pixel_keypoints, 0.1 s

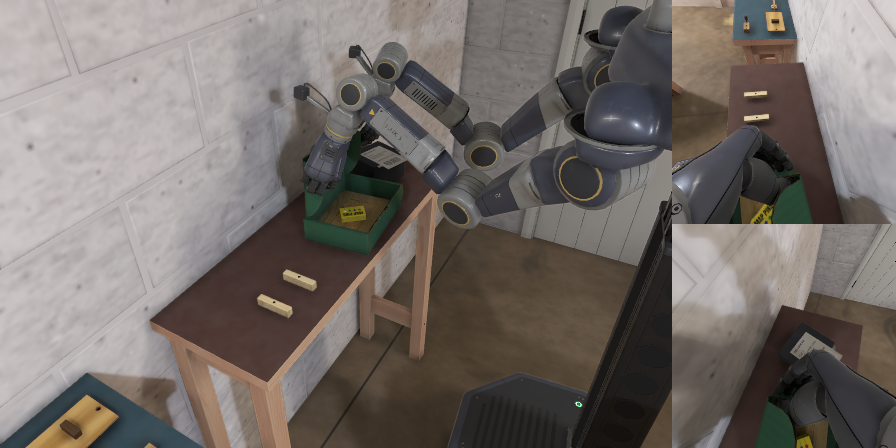R 33 -228 1316, -62 71 34, 44 -5 90, 4, tips 14 38 124, 21 53 124, 4 61 126, -12 64 122, -28 55 109. L -61 -108 1159, -27 27 93, 29 -89 34, 5, tips 13 -36 123, 21 -53 124, 4 -61 126, -12 -64 122, -28 -54 109. Base. Camera 767, -4 -81 -58

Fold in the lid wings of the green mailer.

R541312502510367503513367498t506510497i500499500m500493498r500498500l500500500 L484397502474422501470433504t503491497i500503499m500507498r500501499l500500500 B500500500
